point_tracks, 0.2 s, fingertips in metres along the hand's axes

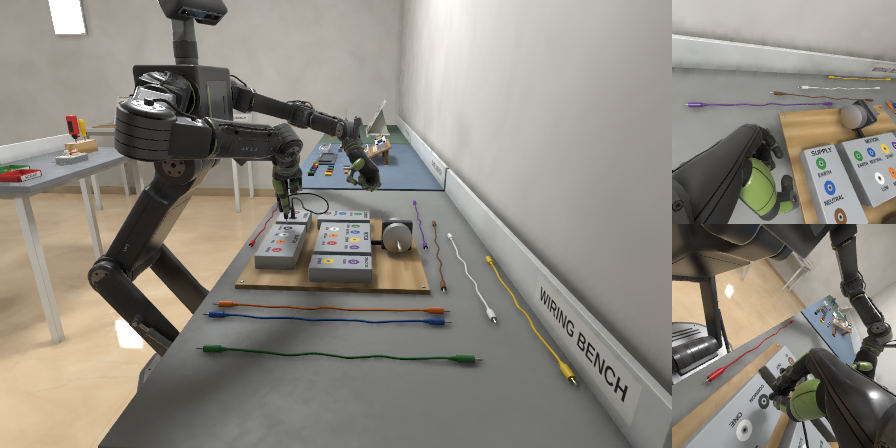R -133 -43 1077, 8 90 43, -20 -41 89, 2, tips 13 36 125, 25 52 126, 7 54 126, -10 43 56, -22 42 51. L 75 -110 1287, -32 85 -42, -92 -38 -6, 14, tips 17 -26 106, 17 -68 108, 6 -43 74, -10 -40 66, -21 -39 60. Base. Camera 407, 0 -94 -33
0: (277.8, 162.3, 1.026)
1: (284.5, 208.1, 1.067)
2: (283.8, 205.0, 1.086)
3 thumb: (0.013, 0.036, 0.125)
4 index: (0.025, 0.052, 0.126)
5 middle: (0.007, 0.054, 0.126)
6 ring: (-0.010, 0.043, 0.056)
7 little: (-0.022, 0.042, 0.051)
10: (370.2, 157.9, 1.337)
11: (354.1, 185.7, 1.286)
12: (364.2, 189.9, 1.288)
13 thumb: (0.017, -0.026, 0.106)
14 index: (0.017, -0.068, 0.108)
15 middle: (0.006, -0.043, 0.074)
16 ring: (-0.010, -0.040, 0.066)
17 little: (-0.021, -0.039, 0.060)
base: (0.000, 0.000, 0.000)

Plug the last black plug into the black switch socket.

0: (278.3, 163.0, 1.027)
1: (284.9, 208.6, 1.069)
2: (284.2, 205.8, 1.087)
3 thumb: (0.016, 0.052, 0.120)
4 index: (0.022, 0.043, 0.122)
5 middle: (0.006, 0.047, 0.122)
10: (370.2, 157.9, 1.337)
11: (354.1, 185.7, 1.286)
12: (364.2, 190.0, 1.288)
15 middle: (0.006, -0.044, 0.074)
